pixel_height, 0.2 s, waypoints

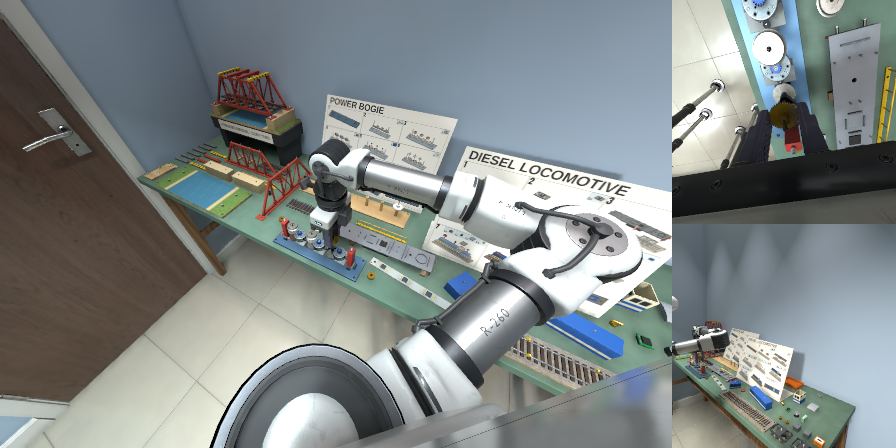R -10 451 372, 0 100 0, 48 0 88, 29. Base. Camera 547, 0 73 68, 100 0 0

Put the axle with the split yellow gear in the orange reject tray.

R331230122500500500471
